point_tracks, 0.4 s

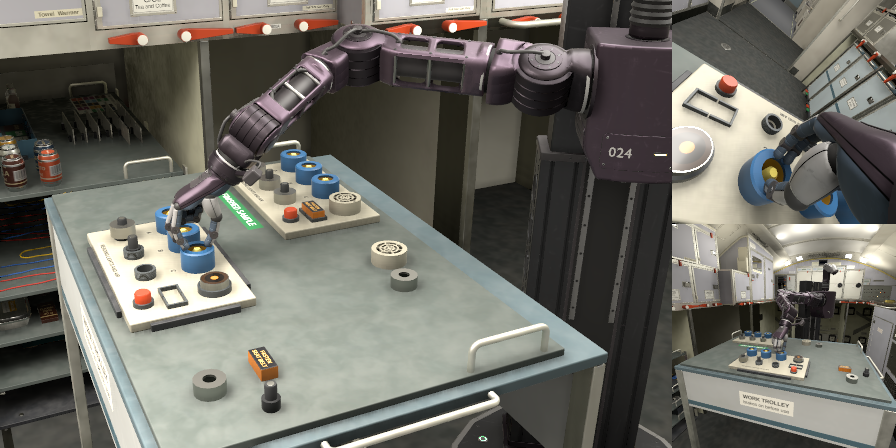R -221 27 1323, -1 92 39, -99 4 -13, 24, tips 13 22 103, 20 57 105, 5 59 104, -8 34 56, -18 33 50. Base. Camera 1438, 0 -91 -41
0: (191.5, 168.7, 1.276)
1: (209.6, 239.7, 1.325)
2: (181.6, 240.9, 1.320)
3: (0.013, 0.022, 0.103)
4: (0.020, 0.057, 0.105)
5: (0.005, 0.059, 0.104)
6: (-0.008, 0.034, 0.056)
7: (-0.018, 0.033, 0.050)
base: (0.000, 0.000, 0.000)

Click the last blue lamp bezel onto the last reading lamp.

0: (189.2, 163.1, 1.270)
1: (214.0, 233.6, 1.322)
2: (174.9, 235.7, 1.314)
3: (0.012, 0.012, 0.106)
4: (0.021, 0.066, 0.106)
5: (0.005, 0.064, 0.106)
6: (-0.008, 0.034, 0.055)
7: (-0.018, 0.032, 0.050)
